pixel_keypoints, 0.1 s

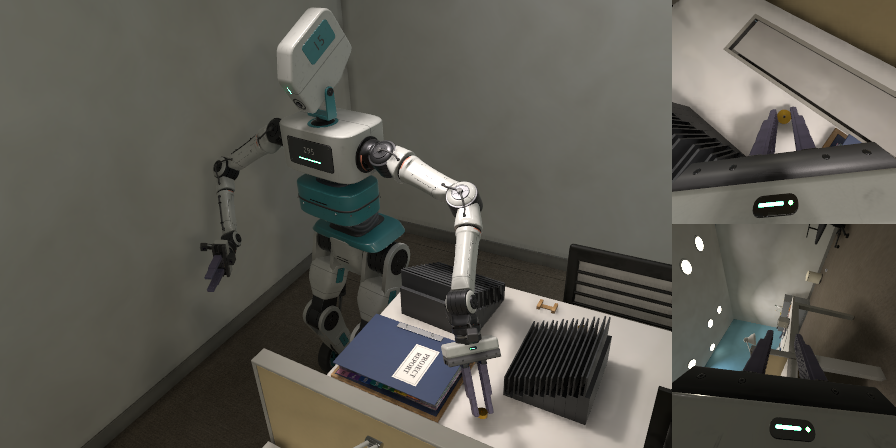R -416 193 1853, -11 51 -85, 4 86 51, 40. L 351 445 1344, 18 98 -4, -98 18 -9, 24. Base. Camera 1891, -11 -86 -50

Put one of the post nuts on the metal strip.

R384555500 L634699500639774501648772500 B500500500
